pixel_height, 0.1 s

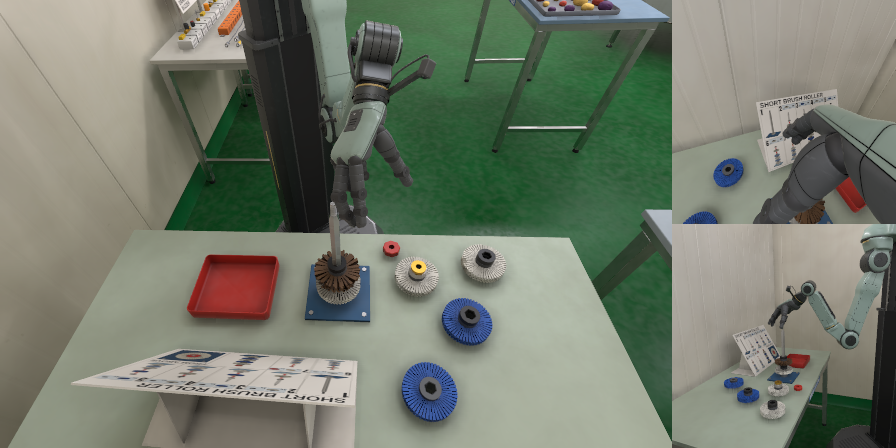R 66 434 438, 35 86 -36, -72 0 -69, 115, tips 20 -13 148, 31 125 149, 8 126 150, -14 48 79. Base. Camera 783, -3 75 66, 100 4 0

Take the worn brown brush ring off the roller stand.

R354190361500502501500t500501500i500500501m500500500r500500500 B500500500
